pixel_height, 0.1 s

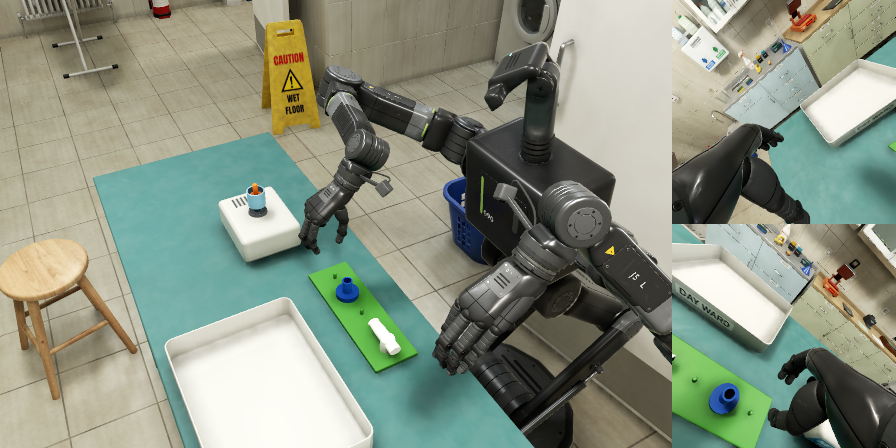R -28 839 970, 0 100 0, -88 0 -47, 43, tips 15 18 125, 23 76 126, 7 76 125, -10 41 66, -21 39 59. L 189 649 542, 0 100 0, 89 0 45, 96, tips 15 12 123, 21 -106 124, 4 -106 125, -13 -107 122, -28 -104 102. Base. Camera 966, -1 63 78, 100 1 0

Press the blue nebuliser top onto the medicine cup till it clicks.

R341258105500500500500t500500500i500500500m500500500r500500500l500500500 L475338316 B500500500
